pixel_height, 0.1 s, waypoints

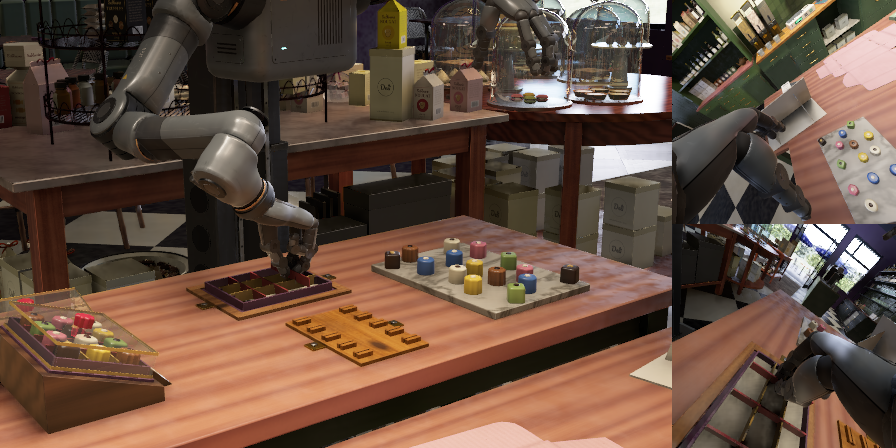R -79 474 1462, 4 99 13, 80 -11 58, 0, tips 17 41 123, 24 53 125, 6 53 123, -14 43 56. L 272 177 1582, 0 100 0, -72 0 70, 96, tips 17 13 122, 29 -106 123, 6 -107 125, -18 -107 121. Camera 506, 0 27 96, 100 1 0

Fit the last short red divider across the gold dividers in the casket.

R288267031500499501501t505528486i499483492m500488493r500500500 L508063329
